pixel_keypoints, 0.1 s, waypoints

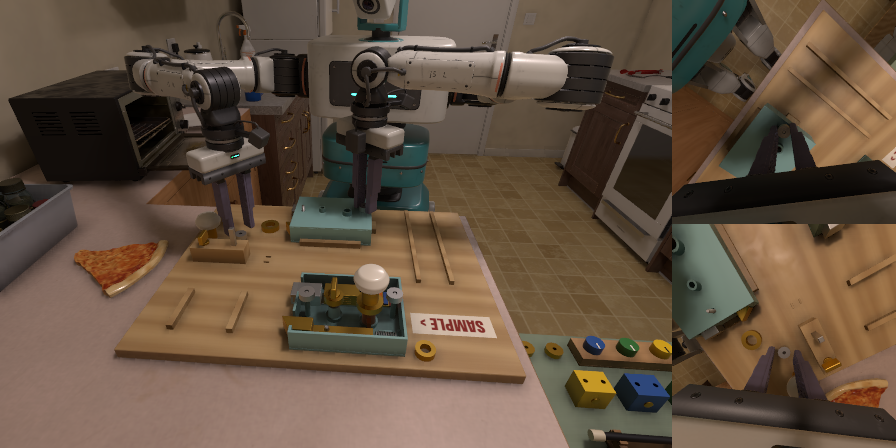R -192 3 706, 0 84 53, -66 40 -63, 34. L 60 -42 731, 0 85 53, 68 39 -62, 22. Base. Camera 1331, 0 -85 -53

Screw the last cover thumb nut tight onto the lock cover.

R394417500414492500391509500 L531385500531471509525466491 B500500500
